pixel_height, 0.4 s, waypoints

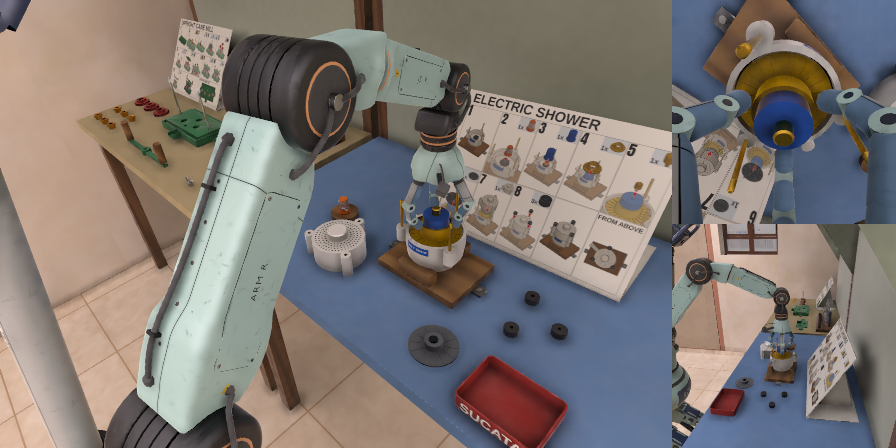R 135 521 693, 0 100 0, -82 0 57, 62, tips 0 -39 147, 34 20 147, -34 19 147. Camera 658, -6 60 80, 99 11 0

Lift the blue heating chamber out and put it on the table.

R435214137501497501468t500515498i484491496m516491496
